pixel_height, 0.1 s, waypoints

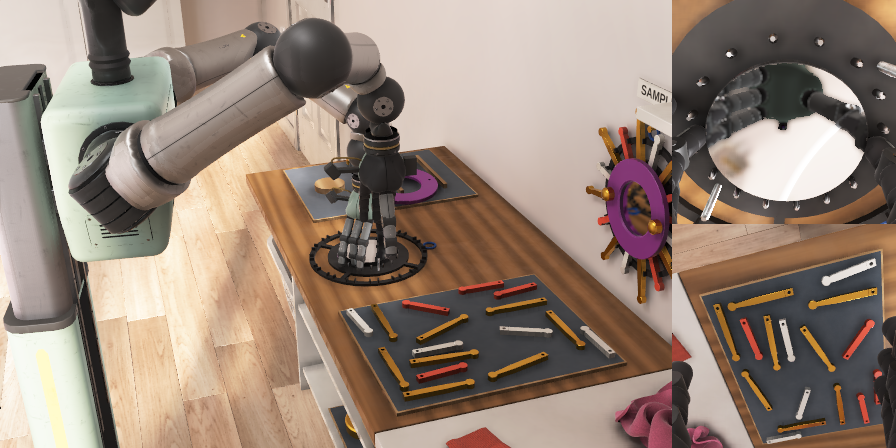R 53 671 1359, 0 100 0, -12 0 99, 126, tips 0 -75 145, 23 74 147, 0 74 147, -23 74 147. L 32 916 1767, 0 100 -1, 50 1 87, 110, tips 0 66 145, 23 -79 144, 0 -61 147, -23 -79 144. Base. Camera 939, -2 43 90, 100 4 0

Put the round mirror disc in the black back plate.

R382229269500500500500 L367244031499499500504t500503501i500500500m500498501r500500500
